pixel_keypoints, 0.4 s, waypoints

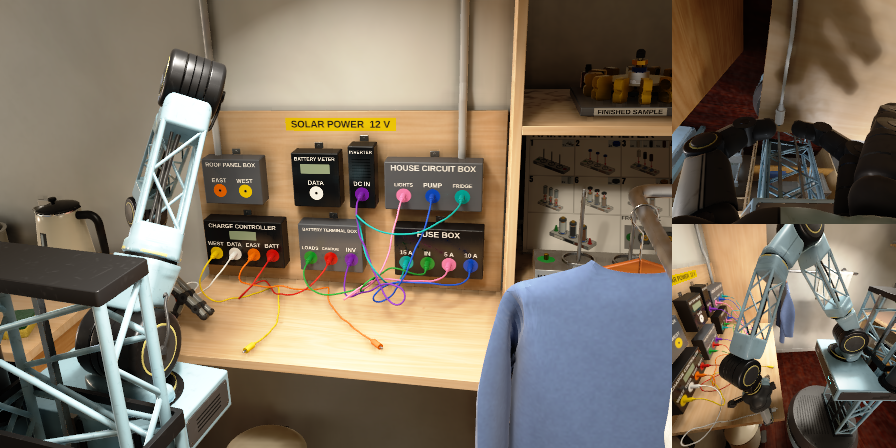R -443 244 1661, 9 99 9, 99 -9 -9, 18, tips 0 -22 158, 30 122 159, 0 20 160, -30 125 157. Base. Camera 836, -5 -93 -35

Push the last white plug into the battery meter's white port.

R319591505317659513335657513t500500500i500502498m500500500r500500500 B500500500
